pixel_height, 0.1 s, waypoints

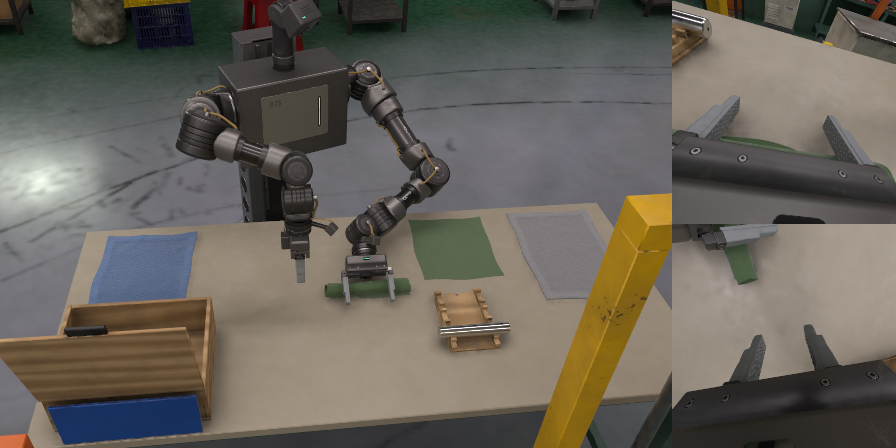R -75 1142 1214, 2 98 -17, 10 -18 -98, 51. L 110 1235 1211, 10 37 -92, -99 -1 -11, 108. Base. Camera 1259, 1 63 78, 100 -1 0

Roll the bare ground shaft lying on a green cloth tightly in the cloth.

R299271117501500500500 L370300020498500498501 B500500500
